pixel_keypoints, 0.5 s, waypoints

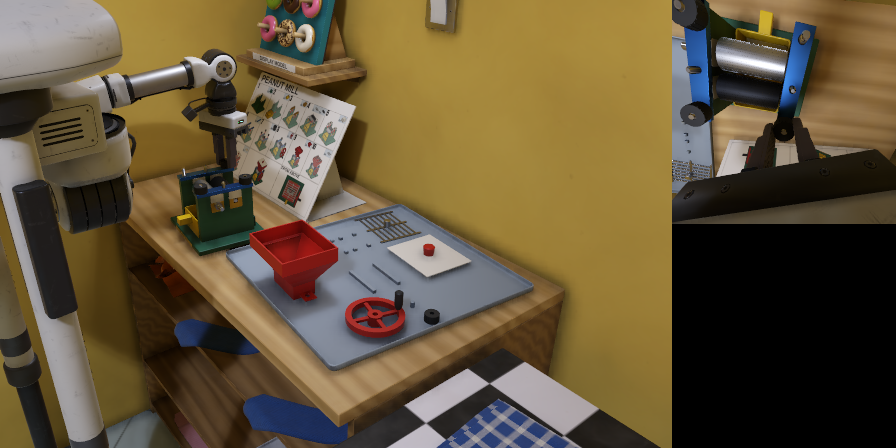R -260 -149 1487, 0 89 46, -82 -26 51, 25. Base. Camera 693, 1 -89 -46

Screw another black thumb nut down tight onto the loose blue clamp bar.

R386331500399408499381401501 B500500500
